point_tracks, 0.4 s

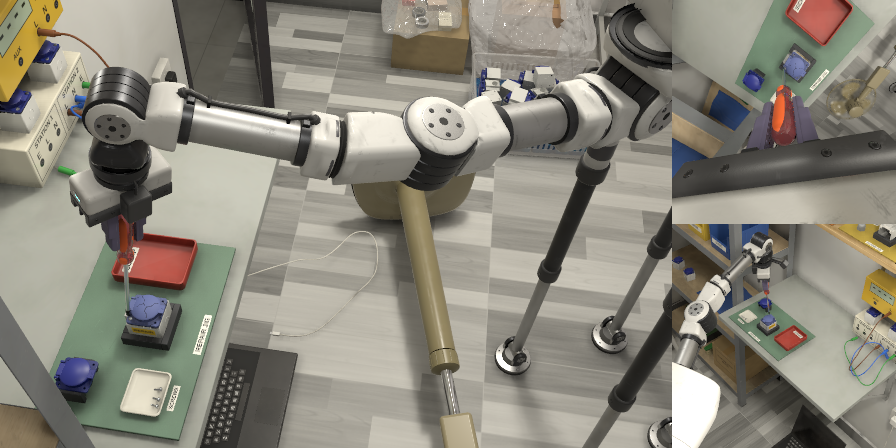R -273 14 1007, -17 63 76, 77 -39 50, 22. Base. Camera 1066, 0 -61 -79
0: (120.2, 170.6, 0.916)
1: (108.5, 240.5, 0.997)
2: (138.3, 227.4, 1.018)
base: (0.000, 0.000, 0.000)

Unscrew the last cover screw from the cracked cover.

0: (118.4, 170.5, 0.916)
1: (115.0, 231.6, 1.007)
2: (129.8, 236.0, 1.007)
